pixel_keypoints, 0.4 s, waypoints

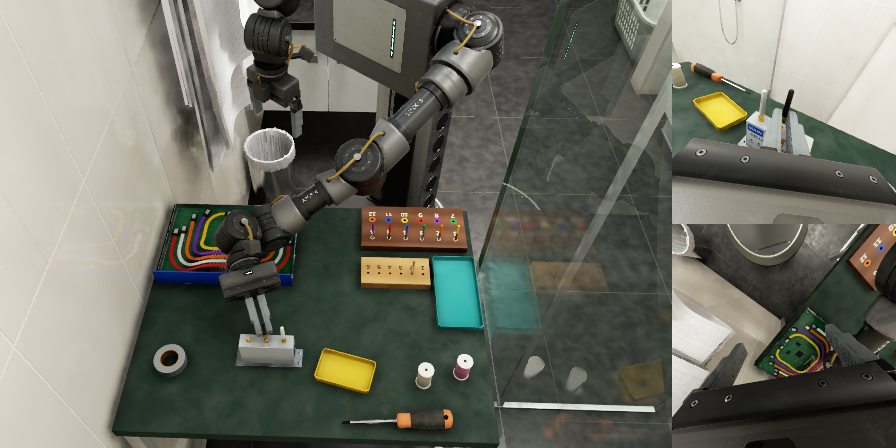R -129 -230 1277, 0 63 77, 75 51 -42, 110. L -137 197 1103, 32 86 -41, -95 25 -20, 8. Camera 1077, 0 -63 -77

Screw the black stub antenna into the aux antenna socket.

R436274500 L412571504422658503432653502
